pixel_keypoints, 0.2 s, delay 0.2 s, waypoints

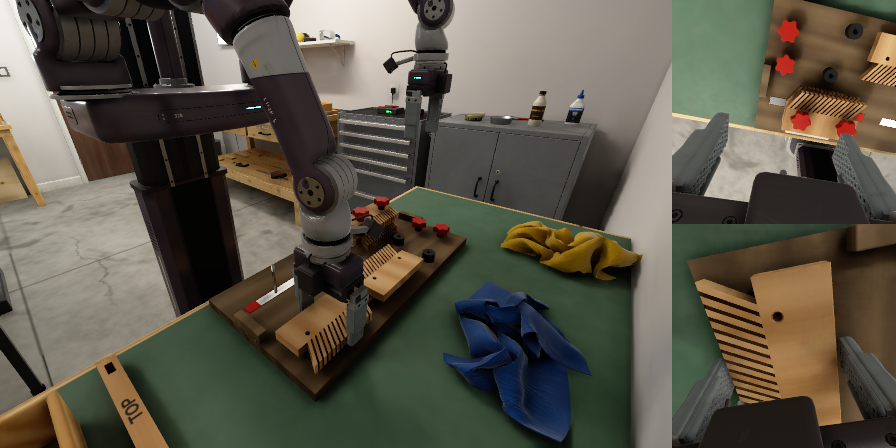R -11 148 475, 1 89 46, -75 -30 59, 94. L 197 -216 684, 1 89 46, -65 35 -68, 94. Base. Camera 395, -1 -89 -46

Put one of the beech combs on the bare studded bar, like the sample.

R491547504521669504468617504 L591270500 B500499500
